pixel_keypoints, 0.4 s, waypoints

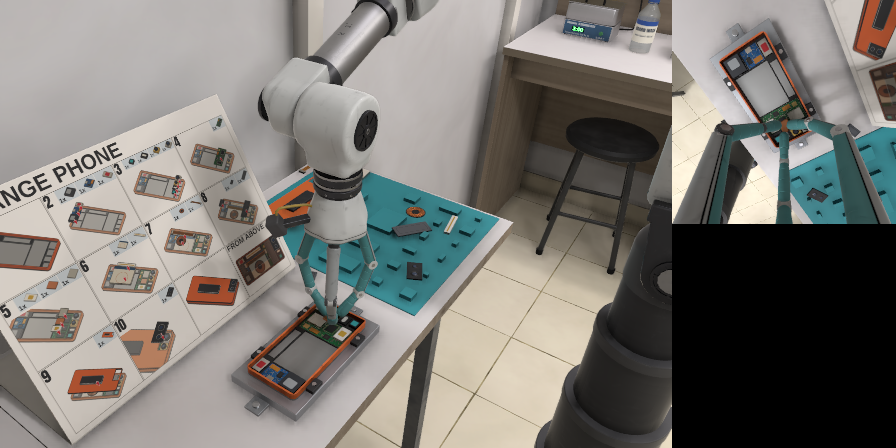R -4 124 842, -3 83 56, 8 -56 82, 10, tips 0 -11 199, 10 6 199, -10 6 199. Base. Camera 626, 3 -83 -56

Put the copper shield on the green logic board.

R499532499496641504497628494t500506498i492495497m508495497 B500500500
